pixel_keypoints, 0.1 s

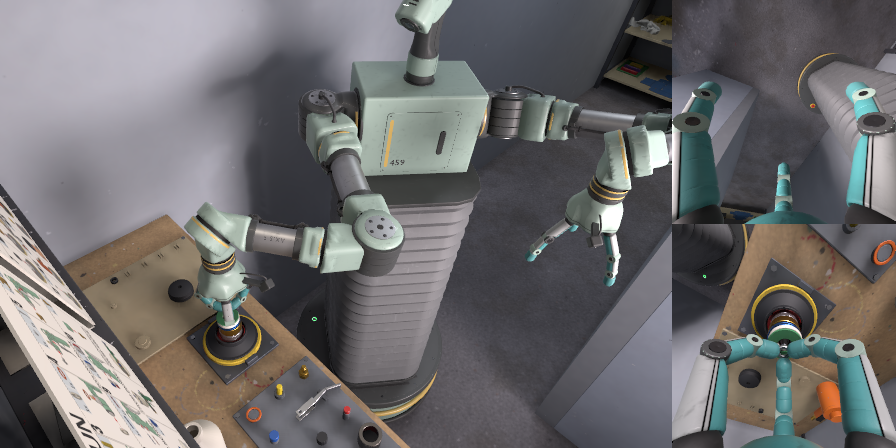R -220 178 979, -5 72 69, -69 48 -55, 11, tips 0 -14 132, 12 6 133, -12 7 133. L 458 56 939, -5 72 70, -99 5 -13, 142, tips 0 82 147, 71 -41 147, -71 -41 147. Base. Camera 929, 5 -72 -69

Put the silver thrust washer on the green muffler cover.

R385575504396627500388635506t500503498i495498497m504498497 L758473500693545500770537500 B500500500
